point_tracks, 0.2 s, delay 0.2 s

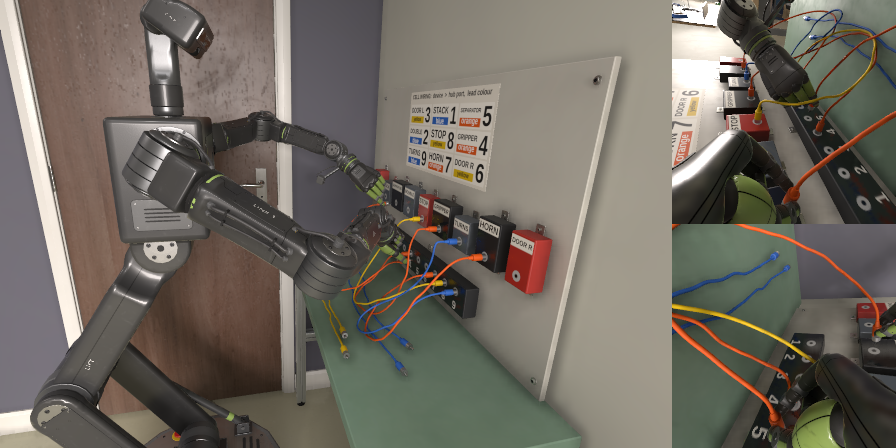R 184 99 1043, 67 65 36, -24 -28 93, 2, tips 13 34 125, 16 58 126, 7 44 65, -10 42 58, -22 41 53. L 144 -70 1182, 66 65 37, -24 -29 93, 2, tips 14 -34 124, 16 -58 126, 7 -44 65, -11 -42 58, -22 -41 52. Base. Camera 497, 2 -96 -29
0: (373.4, 230.8, 0.999)
1: (401.9, 259.4, 1.032)
2: (398.8, 256.5, 1.053)
3: (0.013, 0.034, 0.125)
4: (0.016, 0.058, 0.126)
5: (0.007, 0.044, 0.065)
6: (-0.010, 0.042, 0.058)
7: (-0.022, 0.041, 0.053)
10: (355.8, 174.9, 1.137)
11: (378.8, 200.3, 1.192)
12: (381.2, 201.9, 1.172)
13: (0.014, -0.034, 0.124)
14: (0.016, -0.058, 0.126)
15: (0.007, -0.044, 0.065)
16: (-0.011, -0.042, 0.058)
17: (-0.022, -0.041, 0.052)
base: (0.000, 0.000, 0.000)

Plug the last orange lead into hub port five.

0: (378.3, 229.7, 1.002)
1: (405.4, 259.1, 1.036)
2: (402.5, 256.5, 1.055)
3: (0.016, 0.042, 0.122)
4: (0.017, 0.049, 0.124)
6: (-0.011, 0.042, 0.058)
10: (363.9, 171.4, 1.139)
11: (383.9, 198.8, 1.195)
12: (386.4, 200.2, 1.177)
13: (0.015, -0.040, 0.123)
14: (0.017, -0.051, 0.124)
